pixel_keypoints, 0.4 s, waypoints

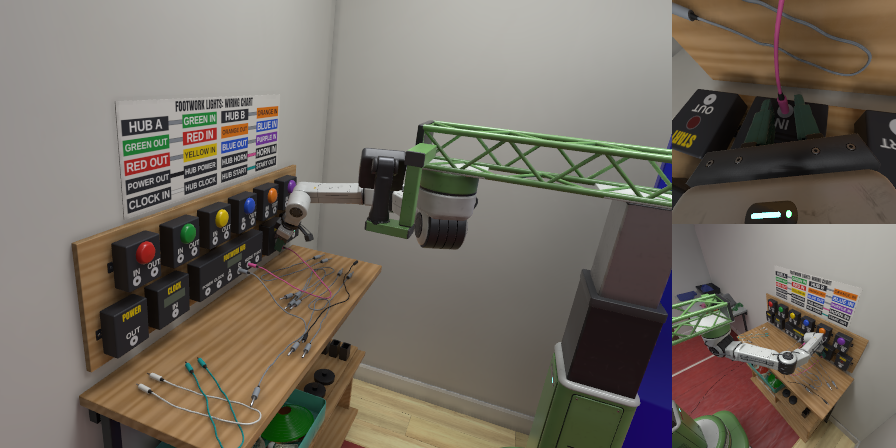R -209 77 1679, -35 63 69, -37 58 -72, 30. Base. Camera 753, 9 -94 -33

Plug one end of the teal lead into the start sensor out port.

R471491464464516466458528465 B500500500
